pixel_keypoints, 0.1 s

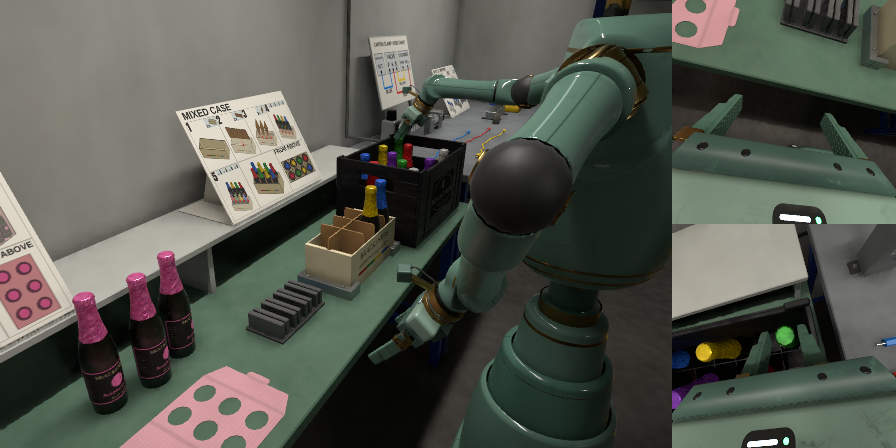R 231 -318 1599, -47 64 60, 53 -34 78, 38. L 100 208 819, -56 56 61, 49 -36 79, 110. Base. Camera 610, 1 -91 -41

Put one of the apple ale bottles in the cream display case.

R581331503559372503565367503 L598624500 B500500500
